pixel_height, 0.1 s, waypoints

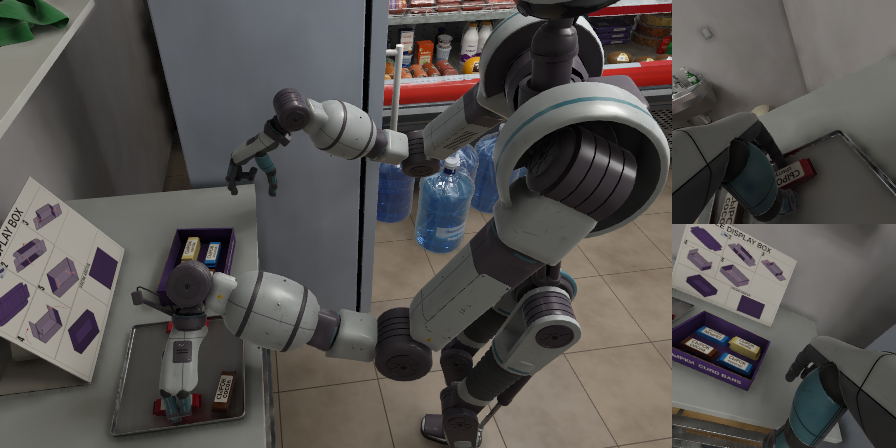R -230 808 1103, 0 99 -10, -100 1 7, 56, tips 22 6 153, 21 110 155, 9 54 93. L -323 924 542, -17 99 -3, -17 0 99, 21, tips 21 -29 153, 22 -87 154, 9 -54 92. Base. Camera 948, 0 65 76, 100 1 0

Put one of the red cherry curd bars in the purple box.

R252189141500500500499t500500500i500501500m500500500 L177402022499500501494t500495500i500503500m500500500 B499500500
